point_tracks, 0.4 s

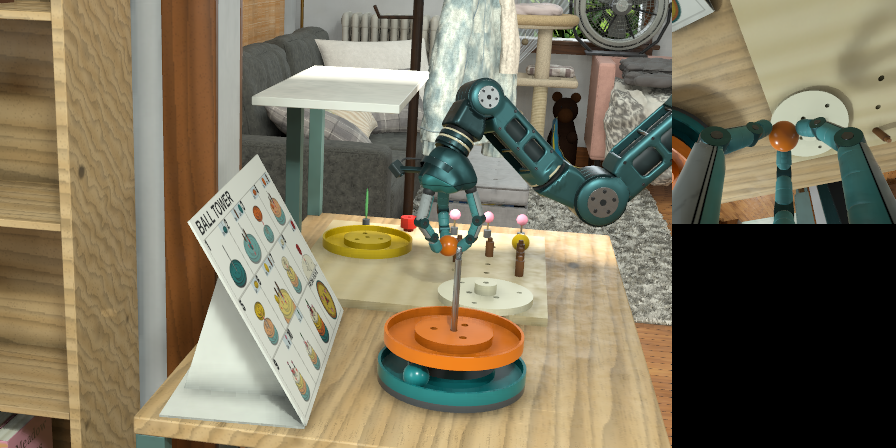R 189 29 1635, 4 96 26, 83 -18 52, 32, tips 0 -24 152, 21 12 152, -20 12 152. Base. Camera 585, 3 -96 -27
0: (446.6, 170.4, 1.604)
1: (435.6, 243.4, 1.622)
2: (459.3, 237.6, 1.649)
3: (0.000, -0.024, 0.152)
4: (0.021, 0.012, 0.152)
5: (-0.020, 0.012, 0.152)
base: (0.000, 0.000, 0.000)

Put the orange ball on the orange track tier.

0: (438.9, 176.0, 1.500)
1: (431.2, 253.1, 1.520)
2: (445.8, 248.0, 1.544)
3: (0.000, -0.016, 0.149)
4: (0.011, 0.006, 0.147)
5: (-0.009, 0.007, 0.147)
